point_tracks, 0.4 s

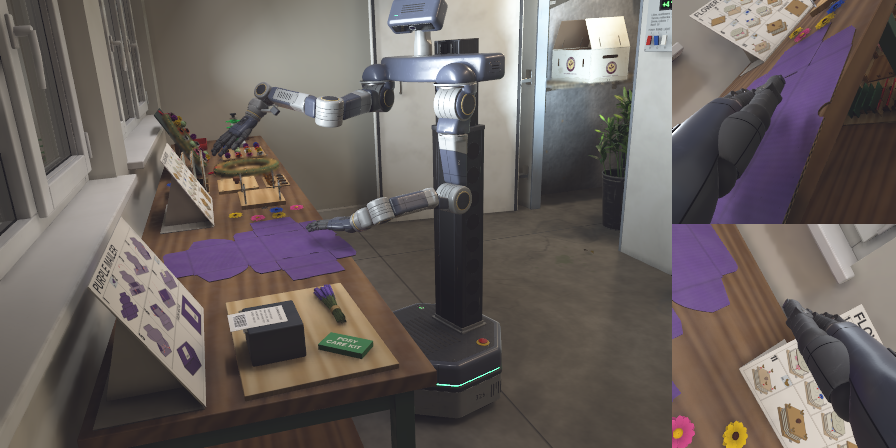R -338 -248 2032, -5 91 40, -77 23 -60, 28, tips 55 104 74, 26 141 100, 4 153 102, -17 145 97, -40 123 85. L -3 69 1813, -27 82 51, 77 50 -40, 27, tips 55 -104 74, 26 -140 102, 5 -153 102, -18 -145 97, -40 -123 85. Base. Camera 1346, -7 -95 -30
0: (240.4, 121.3, 1.983)
1: (246.9, 153.1, 2.046)
2: (235.4, 155.2, 2.017)
3: (0.055, 0.104, 0.074)
4: (0.026, 0.141, 0.100)
5: (0.004, 0.153, 0.102)
6: (-0.017, 0.145, 0.097)
7: (-0.040, 0.123, 0.085)
10: (344.5, 213.8, 1.752)
11: (339.8, 248.4, 1.804)
12: (328.6, 240.8, 1.823)
13: (0.055, -0.104, 0.074)
14: (0.026, -0.140, 0.102)
15: (0.005, -0.153, 0.102)
16: (-0.018, -0.145, 0.097)
17: (-0.040, -0.123, 0.085)
base: (0.000, 0.000, 0.000)

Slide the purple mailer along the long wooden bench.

0: (240.0, 143.3, 1.981)
1: (243.9, 173.6, 2.051)
2: (234.0, 176.5, 2.016)
4: (0.026, 0.143, 0.097)
10: (344.5, 213.8, 1.752)
11: (339.9, 248.4, 1.804)
12: (328.6, 240.7, 1.823)
14: (0.027, -0.142, 0.099)
16: (-0.018, -0.144, 0.097)
